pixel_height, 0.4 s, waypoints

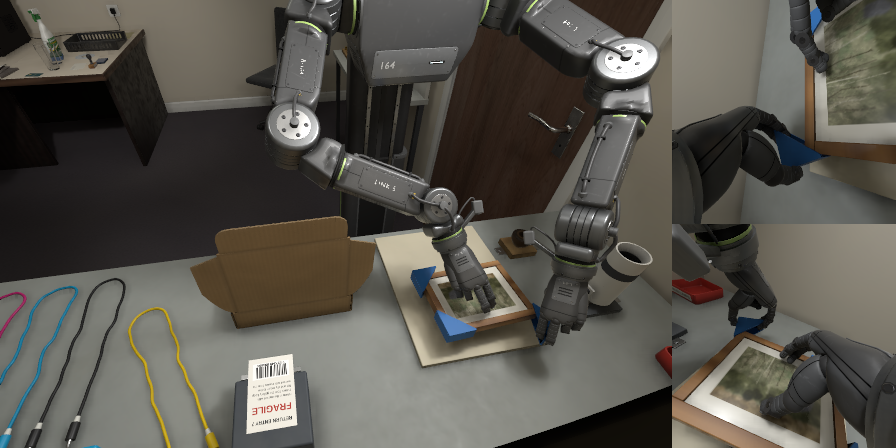R 289 559 402, 42 91 5, 19 -3 -98, 61, tips 13 2 105, 20 76 106, 5 76 105, -8 34 56, -18 33 50. L 408 572 335, 31 95 1, 54 -18 83, 38, tips 13 -14 104, 20 -65 105, 5 -65 105, -8 -34 50, -18 -34 46. Base. Camera 650, 0 68 73, 100 0 0

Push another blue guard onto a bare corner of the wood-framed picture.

R476290089501500500499t500500500i500500500m499497501r499500500l500500499 L543322078500519500485t501495499i500503500m500501500r500500499l500499499 B500500500
